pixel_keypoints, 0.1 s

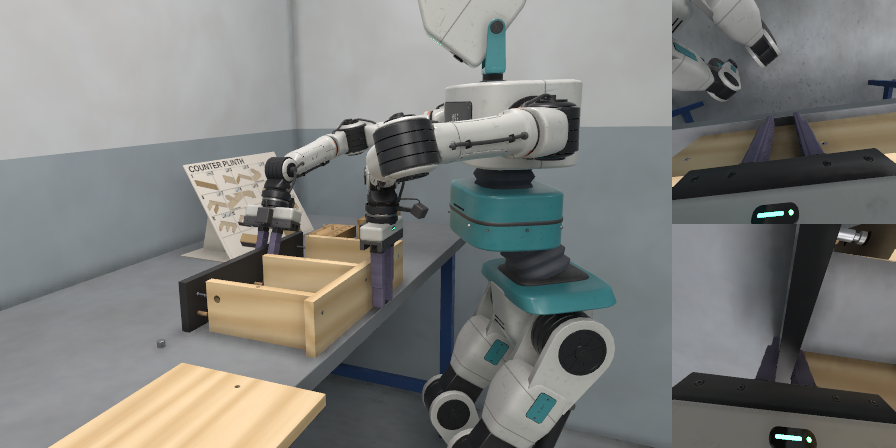R -171 125 1278, -15 98 -12, 89 9 -44, 18. L 98 155 1159, 2 98 22, -43 21 -88, 36. Base. Camera 420, -3 -98 -21

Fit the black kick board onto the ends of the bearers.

R438505499425580496433581502 L545526500 B500500500
